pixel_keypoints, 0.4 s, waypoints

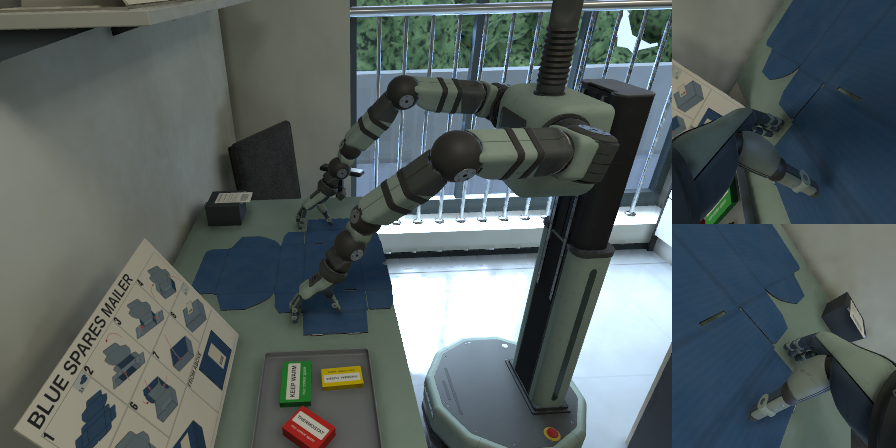R -66 1 1409, 11 87 48, -99 11 2, 81, tips 13 -10 103, 18 89 104, 3 88 105, -11 90 102. L -44 204 1029, 13 87 47, 99 -13 -3, 81, tips 13 10 103, 18 -89 104, 3 -89 105, -11 -90 102. Base. Camera 693, -2 -88 -48

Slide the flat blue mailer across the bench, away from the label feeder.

R475451502495498502464504502m500501500 L473568503502627503460635503 B500500500
